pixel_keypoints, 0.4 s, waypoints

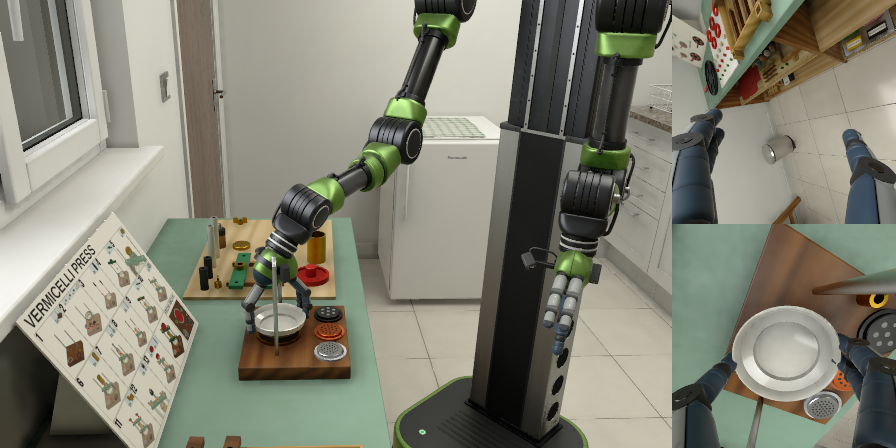R -119 189 1186, -1 92 38, 83 -21 52, 99, tips 0 -57 145, 12 59 147, -12 60 147. L 359 179 954, -34 88 -33, 33 44 84, 126, tips 0 75 145, 12 -74 147, -12 -74 147. Base. Camera 683, 1 -93 -37

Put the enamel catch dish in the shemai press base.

R439564502417655506463632499t500509501i500492501m500491501 L735563500m500499500 B500500500
